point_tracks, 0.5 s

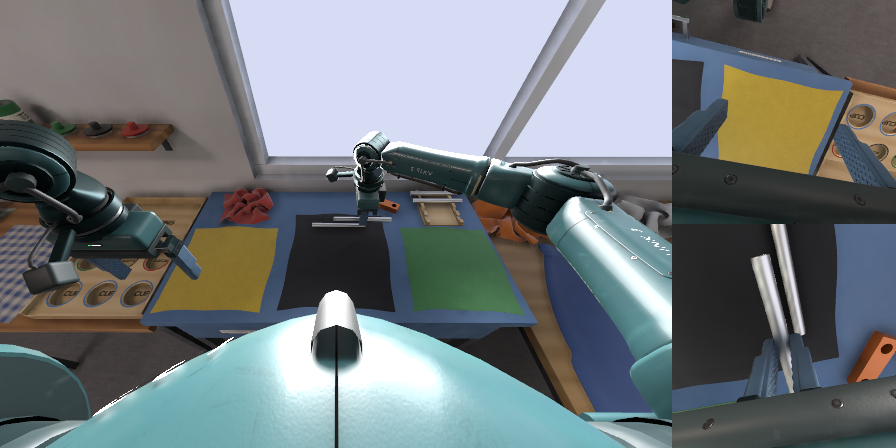R 74 -17 618, 0 63 78, 1 -78 63, 14. L -296 78 371, 0 66 75, -100 0 0, 110. Base. Head 0 49. Camera 1320, 0 -66 -75
0: (366.3, 183.5, 0.525)
1: (362.1, 221.7, 0.607)
2: (361.4, 212.3, 0.629)
10: (99.0, 222.1, 0.281)
11: (117.2, 270.0, 0.371)
12: (195.6, 270.1, 0.371)
base: (0.000, 0.000, 0.000)
head: (0.002, 0.851)

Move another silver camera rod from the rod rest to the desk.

0: (338.6, 193.4, 0.546)
1: (337.9, 228.9, 0.628)
2: (338.0, 221.2, 0.647)
10: (98.9, 222.3, 0.281)
11: (117.2, 270.2, 0.371)
12: (195.6, 270.2, 0.371)
